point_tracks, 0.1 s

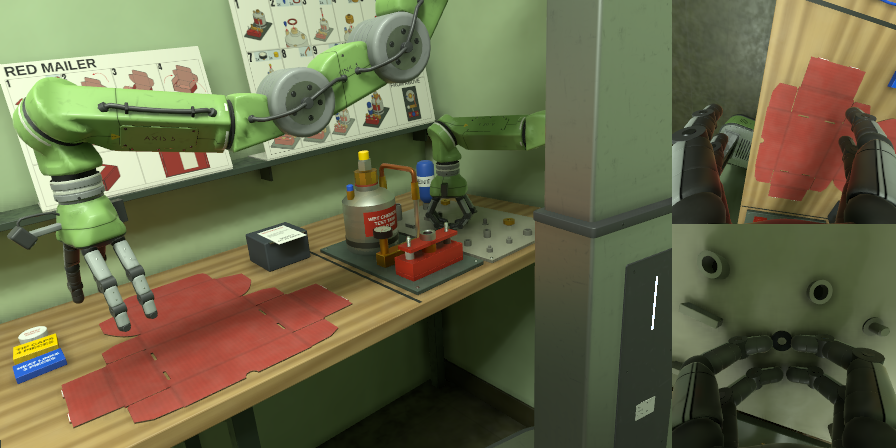R 305 11 1327, 12 94 32, 90 3 -43, 17, tips 19 -18 130, 18 15 131, -18 10 130, -18 -9 130. L -309 107 687, 12 94 31, -73 -13 67, 126, tips 18 74 147, 18 -74 147, -18 -74 147, -18 74 147. Base. Camera 458, -12 -94 -31
0: (447.5, 183.4, 1.288)
1: (442.7, 226.7, 1.335)
2: (456.5, 227.2, 1.319)
3: (0.019, -0.018, 0.130)
4: (0.018, 0.015, 0.131)
5: (-0.018, 0.010, 0.130)
6: (-0.018, -0.009, 0.130)
10: (86.7, 218.4, 0.650)
11: (89.4, 289.1, 0.736)
12: (135.3, 313.9, 0.639)
13: (0.018, 0.074, 0.147)
14: (0.018, -0.074, 0.147)
15: (-0.018, -0.074, 0.147)
16: (-0.018, 0.074, 0.147)
base: (0.000, 0.000, 0.000)

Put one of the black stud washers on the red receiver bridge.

0: (447.7, 184.1, 1.289)
1: (442.9, 227.4, 1.335)
2: (456.9, 227.9, 1.319)
3: (0.019, -0.017, 0.130)
5: (-0.018, 0.006, 0.130)
6: (-0.018, -0.005, 0.130)
10: (86.6, 218.5, 0.650)
11: (89.3, 289.1, 0.736)
12: (135.2, 314.0, 0.639)
